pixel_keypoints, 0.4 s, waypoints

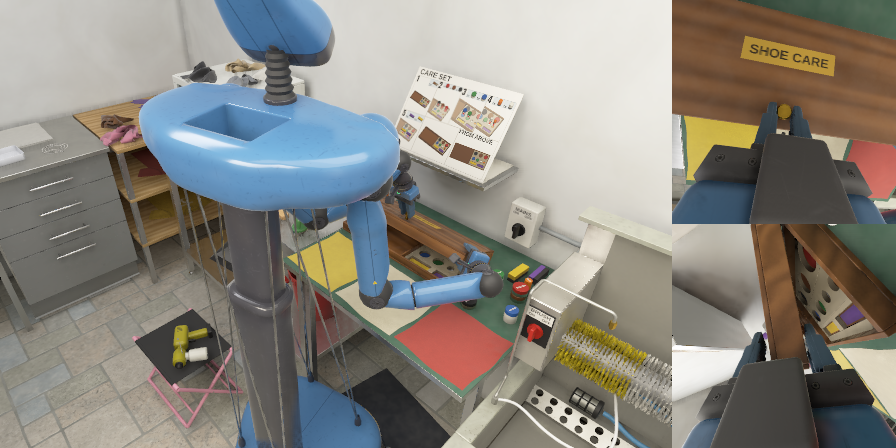R 419 103 1572, -6 -29 95, -32 91 26, 57. L 253 -43 1699, 22 69 69, 67 41 -62, 21. Base. Camera 1949, 0 -83 -56

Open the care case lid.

R639566500 L566443500577486496564475504 B500500500
